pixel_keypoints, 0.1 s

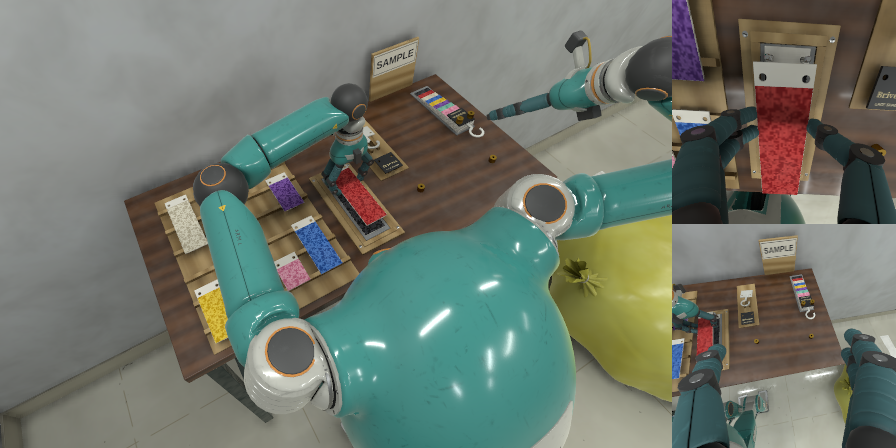R 353 -219 717, -21 -12 97, 93 -34 16, 126, tips 0 -75 146, 12 74 147, -12 74 147. L 31 -104 968, 2 57 82, 87 -42 27, 52, tips 0 33 145, 12 -36 147, -12 -36 147. Base. Camera 811, -3 -56 -83

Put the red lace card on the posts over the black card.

R747297500 L510377510519424507499437511t500491498i500506499m500507499
